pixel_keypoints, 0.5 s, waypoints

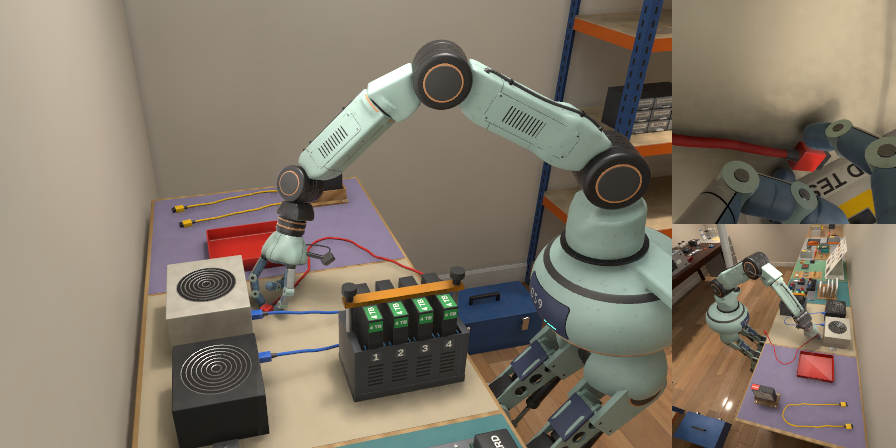R -129 161 1233, -23 96 15, -51 1 -86, 36, tips 0 29 102, 21 12 146, -22 13 147. Base. Camera 757, -2 -87 -49

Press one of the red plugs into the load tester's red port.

R450531500445611497430616501t500500500i499500499m500499500 B500500500
